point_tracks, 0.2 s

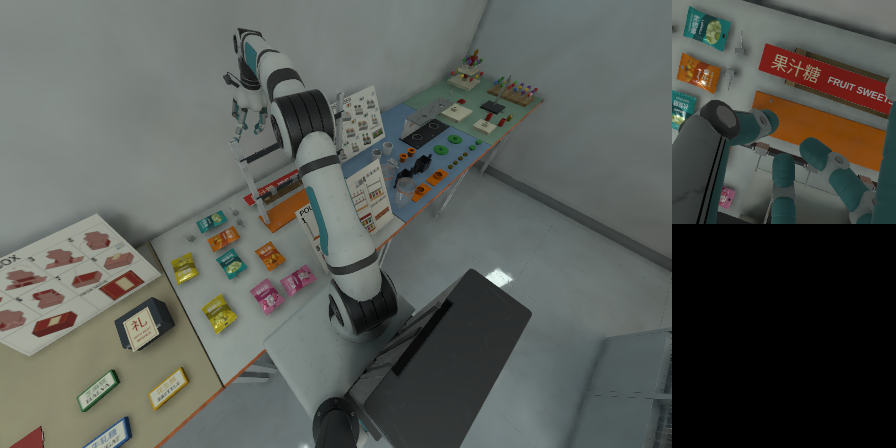R -306 -351 811, -29 53 80, 96 11 27, 25, tips 0 -20 147, 110 -35 132, 12 16 146, -12 17 147, -111 -36 131. Base. Camera 863, 0 -57 -82
0: (250.1, 93.3, 0.715)
1: (244.0, 124.8, 0.805)
2: (257.2, 127.6, 0.817)
3: (0.000, -0.020, 0.147)
4: (0.110, -0.035, 0.132)
5: (0.012, 0.016, 0.146)
6: (-0.012, 0.017, 0.147)
7: (-0.111, -0.036, 0.131)
base: (0.000, 0.000, 0.000)

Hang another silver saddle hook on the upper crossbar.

0: (250.0, 93.3, 0.715)
1: (243.8, 124.8, 0.805)
2: (257.2, 127.6, 0.817)
4: (0.114, -0.037, 0.128)
5: (0.012, 0.017, 0.147)
6: (-0.012, 0.016, 0.147)
7: (-0.114, -0.037, 0.128)
base: (0.010, 0.042, 0.002)
